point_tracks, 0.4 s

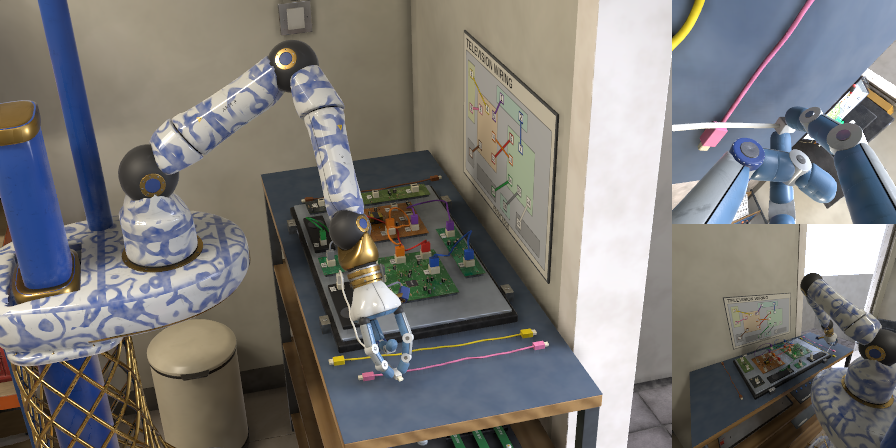R 100 247 1626, 30 95 -11, 28 -20 -94, 19, tips 0 28 103, 11 3 150, -12 4 150. Base. Camera 1053, -6 -87 -49
0: (371.5, 299.1, 1.640)
1: (388.7, 365.7, 1.644)
2: (396.2, 364.4, 1.608)
3: (0.000, 0.028, 0.103)
4: (0.011, 0.003, 0.150)
5: (-0.012, 0.004, 0.150)
base: (0.000, 0.000, 0.000)

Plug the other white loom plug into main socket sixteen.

0: (371.8, 295.5, 1.637)
1: (389.9, 361.9, 1.637)
2: (394.4, 361.4, 1.614)
4: (0.002, 0.002, 0.146)
5: (-0.002, 0.002, 0.146)
